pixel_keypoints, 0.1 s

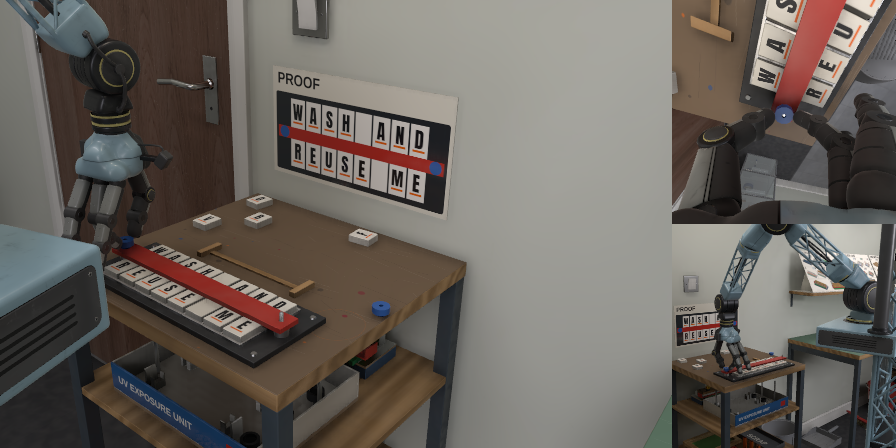R -356 12 1120, -2 92 40, -38 36 -85, 24, tips 0 -25 175, 30 99 175, 0 23 178, -30 94 176. Base. Camera 524, 2 -92 -40

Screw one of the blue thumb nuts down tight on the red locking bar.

R280393493298487497278505489t500494500i500511493m500505499r500515492 B500500500
